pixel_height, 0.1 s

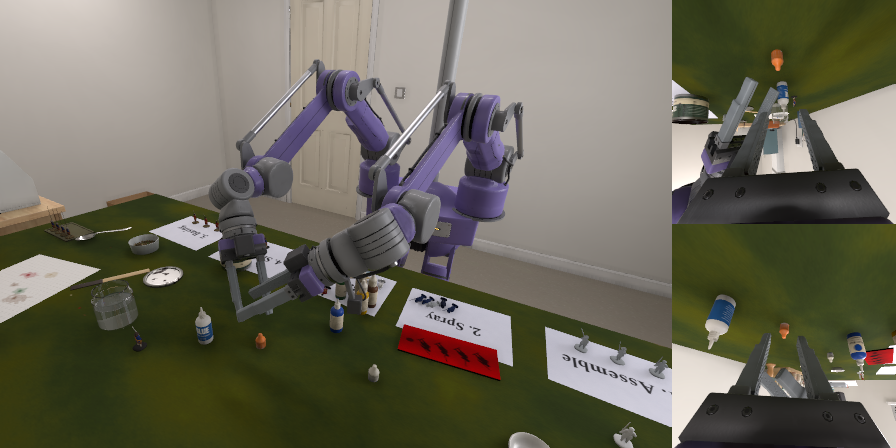R -129 383 458, 29 76 -58, 90 0 44, 38. L -123 337 426, -82 57 8, -9 0 -100, 45. Camera 434, 2 41 91, 100 -5 0

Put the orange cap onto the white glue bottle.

R254311050 L251301097500500500500
